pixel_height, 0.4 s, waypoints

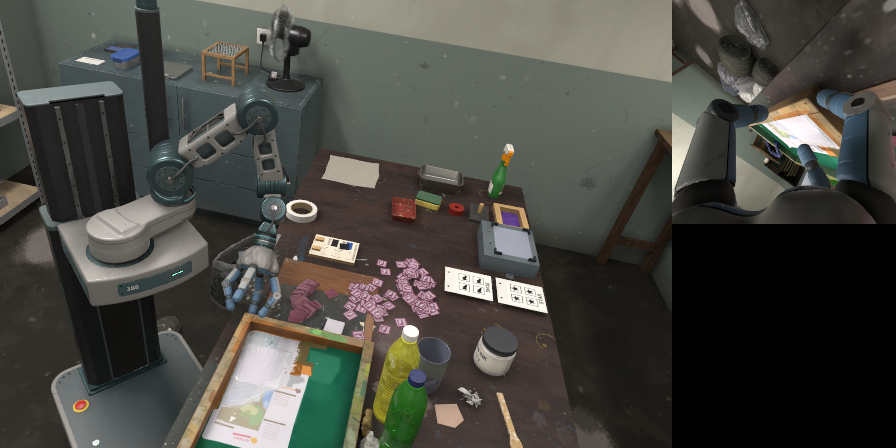R -121 928 927, -15 67 -72, 98 0 -20, 63, tips 0 -41 158, 69 0 158, 0 41 157, -124 0 138. Camera 1006, 7 57 82, 99 -12 0

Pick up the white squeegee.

R250299098510500497502t500499500i551500484m500501500r500500500
